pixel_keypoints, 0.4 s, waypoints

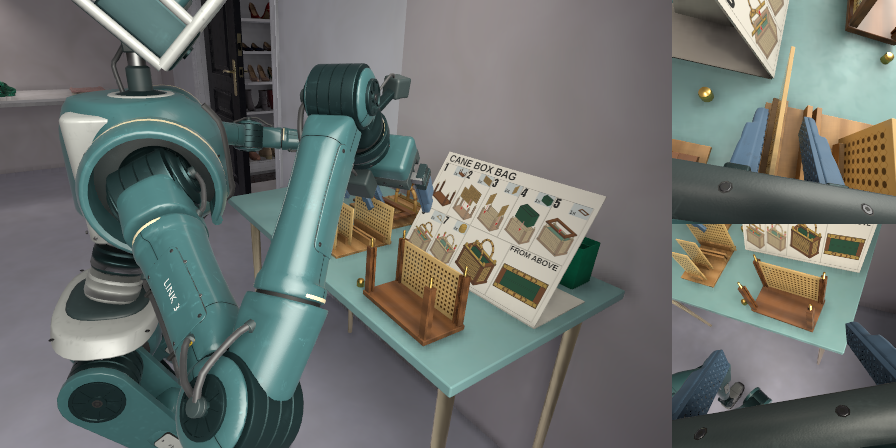R 69 -40 602, 30 41 86, 89 19 -41, 110. L 114 -58 1233, 35 90 -27, -85 18 -50, 30. Base. Camera 1321, 2 -92 -40

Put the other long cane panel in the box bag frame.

L523416500535470506541468494 B500500500
